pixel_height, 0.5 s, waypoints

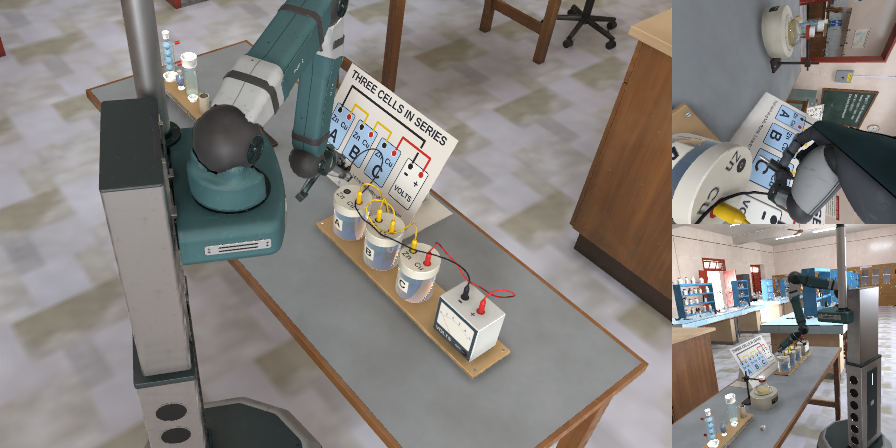R 88 1114 1366, 71 66 23, -31 1 95, 0, tips 19 35 106, 20 56 108, 7 45 63. Base. Camera 1293, 3 69 73, 100 -5 0

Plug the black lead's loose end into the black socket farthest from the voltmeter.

R351176166500500497500t501505498i500494496
